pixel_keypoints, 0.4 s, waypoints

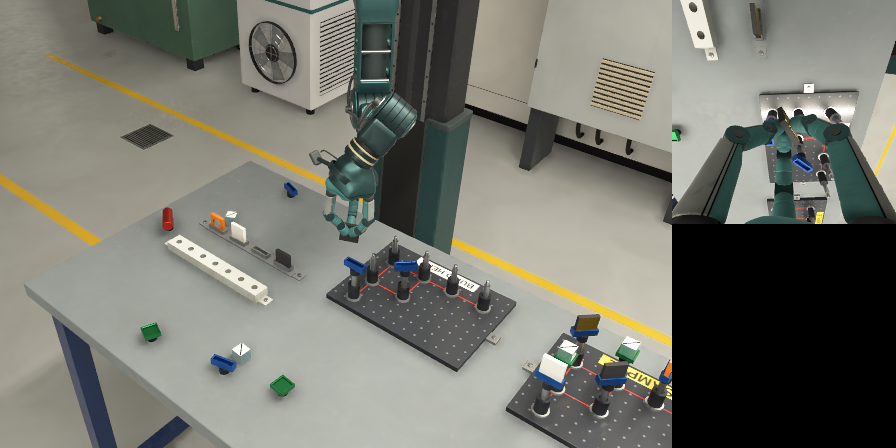R 26 8 1302, -4 79 61, 94 -17 28, 5, tips 0 -8 152, 14 8 153, -7 4 151. Base. Camera 1768, 2 -81 -59

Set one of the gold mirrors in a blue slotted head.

R561444473552525475560520476t500505497i492495496m505497498 B500500500
